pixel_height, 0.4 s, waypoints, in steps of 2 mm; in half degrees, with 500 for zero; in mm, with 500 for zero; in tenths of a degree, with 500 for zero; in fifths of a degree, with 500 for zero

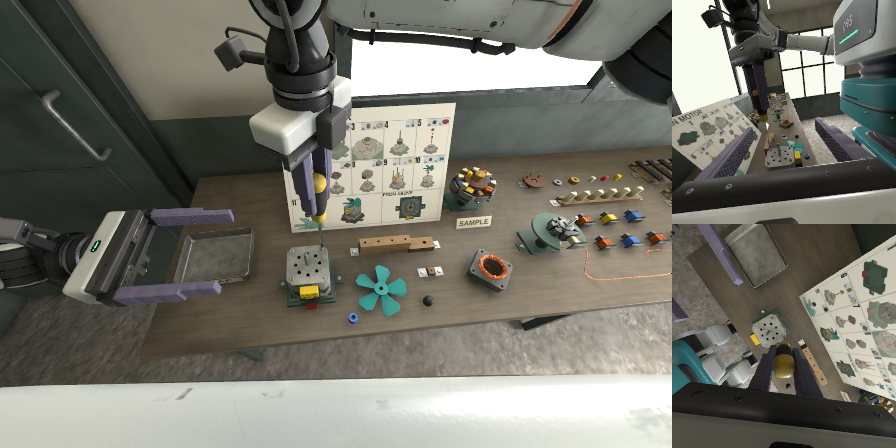R -33 294 265, 1 100 1, 54 -1 84, 28. L -179 315 184, 99 5 10, 10 0 -100, 112. Base. Head -1 54. Camera 1353, 0 81 59, 100 0 0

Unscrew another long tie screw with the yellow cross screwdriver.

R315195533499560501472 L217247518500500499500 B500500500 E501496
